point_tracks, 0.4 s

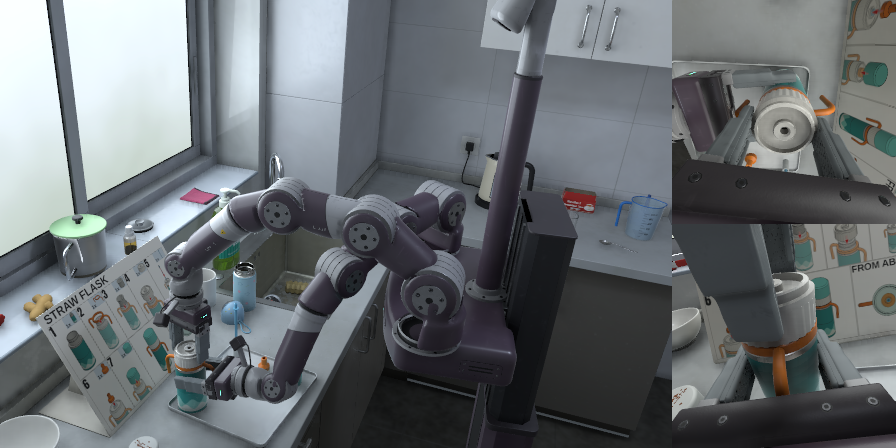R -328 334 1364, -93 -4 36, 35 -39 85, 64. L -322 278 1339, -5 90 43, -84 -27 47, 65. Base. Camera 995, 6 -90 -42
0: (235.7, 378.4, 1.321)
1: (178.4, 382.9, 1.328)
2: (199.1, 360.4, 1.400)
10: (186.1, 302.6, 1.288)
11: (175.3, 341.7, 1.359)
12: (203.2, 355.9, 1.319)
base: (0.000, 0.000, 0.000)

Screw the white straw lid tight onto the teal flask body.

0: (235.3, 378.7, 1.320)
1: (179.6, 381.5, 1.333)
2: (198.2, 361.7, 1.396)
10: (186.0, 302.6, 1.288)
11: (176.8, 342.6, 1.357)
12: (201.7, 354.8, 1.322)
